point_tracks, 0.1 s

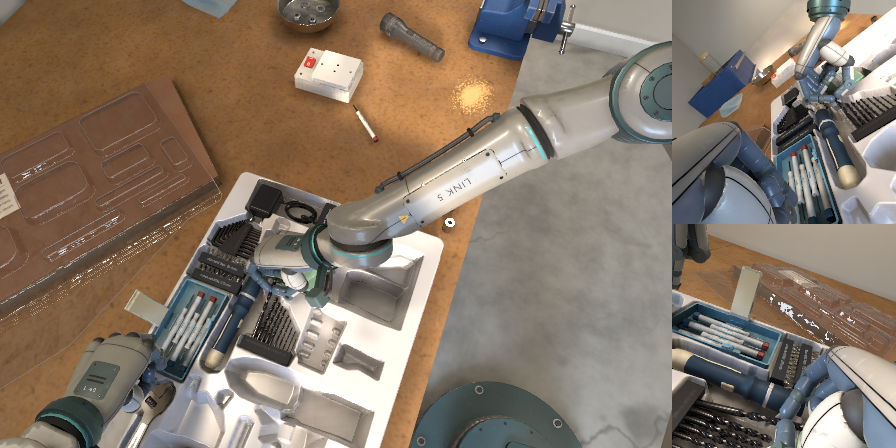R -102 108 697, -17 68 71, -88 -43 20, 0, tips 16 40 103, 19 54 103, 7 33 70, -8 29 63, -17 31 57. L -242 193 597, 4 28 96, -20 94 -27, 0, tips 22 -45 80, 18 -50 119, 6 -36 86, -9 -32 78, -20 -32 71. Camera 738, -2 -44 -90
0: (276.8, 241.2, 0.612)
1: (276.2, 293.6, 0.695)
2: (265.4, 287.8, 0.699)
3: (0.016, 0.040, 0.103)
4: (0.019, 0.054, 0.103)
5: (0.007, 0.033, 0.070)
6: (-0.008, 0.029, 0.063)
7: (-0.017, 0.031, 0.057)
10: (110.0, 367.8, 0.482)
11: (155.0, 372.4, 0.594)
12: (159.5, 357.3, 0.600)
13: (0.022, -0.045, 0.080)
14: (0.018, -0.050, 0.119)
15: (0.006, -0.036, 0.086)
16: (-0.009, -0.032, 0.078)
17: (-0.020, -0.032, 0.071)

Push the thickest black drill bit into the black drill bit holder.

0: (276.1, 241.7, 0.613)
1: (275.6, 293.9, 0.696)
2: (264.9, 288.1, 0.700)
3: (0.019, 0.048, 0.098)
4: (0.021, 0.048, 0.099)
6: (-0.008, 0.029, 0.062)
10: (109.7, 368.2, 0.482)
11: (154.8, 372.8, 0.594)
12: (159.3, 357.6, 0.600)
13: (0.021, -0.045, 0.080)
14: (0.018, -0.050, 0.120)
15: (0.006, -0.036, 0.087)
